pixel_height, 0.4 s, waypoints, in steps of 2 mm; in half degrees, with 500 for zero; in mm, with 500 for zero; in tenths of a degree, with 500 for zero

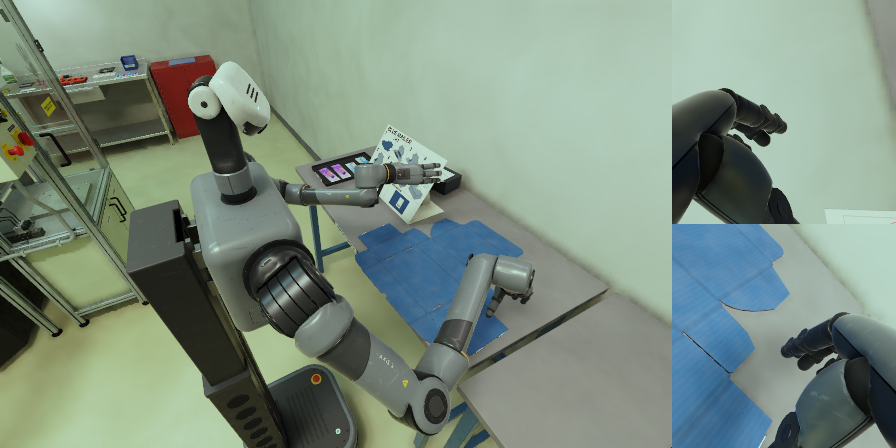R 429 748 516, -8 100 -6, 79 10 61, 96, tips 17 -13 122, 29 106 123, 6 107 125, -18 107 121. L 256 556 897, 51 41 76, -86 23 45, 96, tips 17 13 122, 29 -106 123, 6 -107 125, -18 -107 121. Base. Camera 1737, -3 64 77, 100 5 0

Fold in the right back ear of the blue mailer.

R500302495t500500500i500500500m500500500r500500500 L392191552421456519500t500500500i500500500m500500500r500500500 B500500500
